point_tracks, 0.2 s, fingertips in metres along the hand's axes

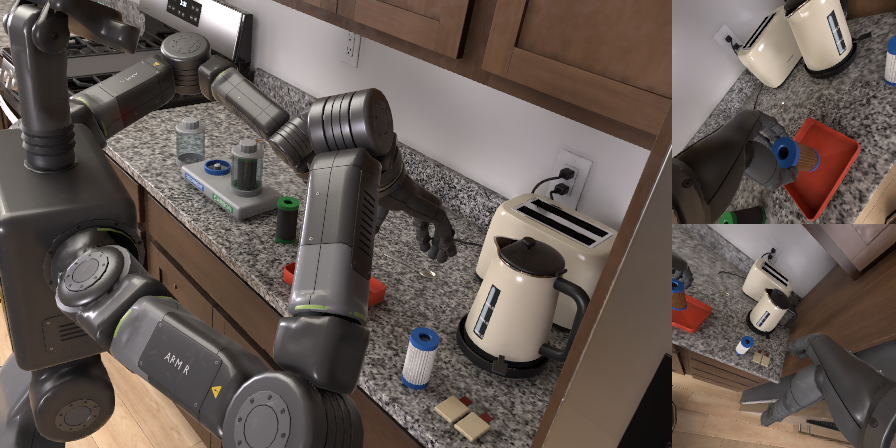R 73 39 797, -12 86 51, 85 -18 50, 96, tips 15 -12 123, 21 106 124, 4 106 125, -13 107 122, -28 104 102. L 5 19 1234, -12 85 51, -95 6 -31, 41, tips 14 -18 124, 21 -74 125, 4 -74 126, -13 -67 121, -28 -69 109. Base. Camera 1702, 11 -85 -51
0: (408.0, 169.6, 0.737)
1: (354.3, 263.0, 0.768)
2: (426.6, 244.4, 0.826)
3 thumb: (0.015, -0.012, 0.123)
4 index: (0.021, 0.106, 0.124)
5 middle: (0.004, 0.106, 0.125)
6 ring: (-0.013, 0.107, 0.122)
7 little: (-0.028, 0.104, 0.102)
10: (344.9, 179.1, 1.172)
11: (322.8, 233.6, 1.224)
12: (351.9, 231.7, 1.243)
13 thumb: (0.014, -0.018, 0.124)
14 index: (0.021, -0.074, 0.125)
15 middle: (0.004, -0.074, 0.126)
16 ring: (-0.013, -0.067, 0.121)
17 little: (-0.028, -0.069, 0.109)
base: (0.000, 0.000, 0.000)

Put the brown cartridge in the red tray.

0: (408.4, 170.1, 0.736)
1: (354.7, 263.5, 0.768)
2: (427.0, 245.0, 0.826)
10: (344.7, 182.7, 1.176)
11: (326.0, 236.6, 1.230)
12: (348.2, 235.1, 1.244)
13 thumb: (0.016, -0.041, 0.119)
14 index: (0.020, -0.061, 0.122)
15 middle: (0.004, -0.064, 0.123)
16 ring: (-0.013, -0.067, 0.122)
17 little: (-0.027, -0.069, 0.109)
